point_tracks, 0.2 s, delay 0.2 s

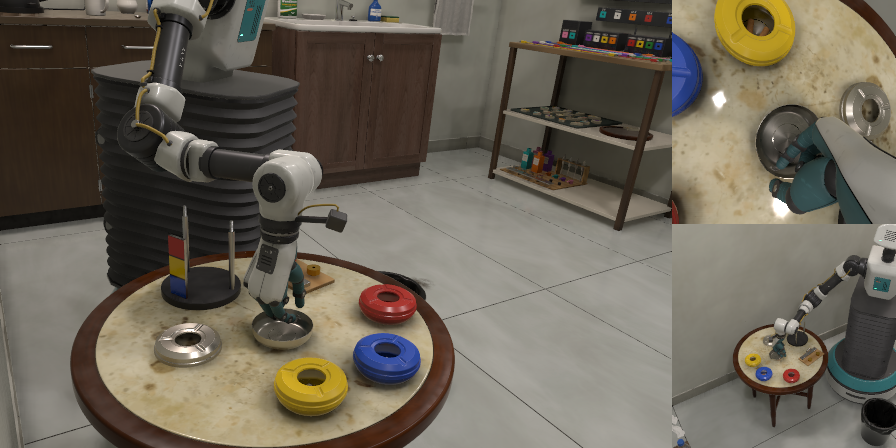R -68 139 958, 26 61 75, -50 75 -43, 4, tips 15 33 124, 16 62 126, 6 44 73, -10 41 62, -22 40 56. Base. Camera 1030, 6 -92 -38
0: (268.3, 267.6, 0.868)
1: (297.4, 301.6, 0.964)
2: (289.5, 313.7, 0.953)
3: (0.015, 0.033, 0.124)
4: (0.016, 0.062, 0.126)
5: (0.006, 0.044, 0.073)
6: (-0.010, 0.041, 0.062)
7: (-0.022, 0.040, 0.056)
base: (0.000, 0.000, 0.000)

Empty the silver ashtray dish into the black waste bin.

0: (267.9, 265.5, 0.866)
1: (297.1, 299.9, 0.961)
2: (289.3, 311.8, 0.951)
4: (0.016, 0.061, 0.125)
5: (0.006, 0.044, 0.074)
6: (-0.010, 0.041, 0.066)
7: (-0.021, 0.040, 0.059)
